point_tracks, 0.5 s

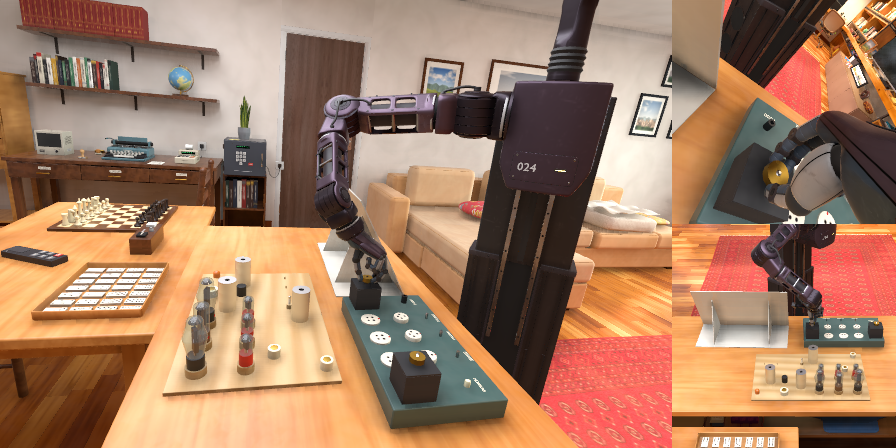R 74 123 841, -9 96 28, 100 9 1, 15, tips 11 23 104, 21 51 106, 5 50 105, -8 34 48, -18 34 43. Base. Camera 1259, 8 -96 -28
0: (373.2, 226.9, 0.808)
1: (359.5, 275.7, 0.841)
2: (374.8, 277.0, 0.841)
3: (0.011, 0.023, 0.104)
4: (0.021, 0.051, 0.106)
5: (0.005, 0.050, 0.105)
6: (-0.008, 0.034, 0.048)
7: (-0.018, 0.034, 0.043)
base: (0.000, 0.000, 0.000)

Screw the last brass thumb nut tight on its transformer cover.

0: (372.9, 226.7, 0.809)
1: (357.4, 274.2, 0.848)
2: (376.7, 278.1, 0.837)
3: (0.011, 0.017, 0.104)
4: (0.021, 0.058, 0.106)
5: (0.005, 0.056, 0.105)
6: (-0.008, 0.033, 0.049)
7: (-0.018, 0.033, 0.044)
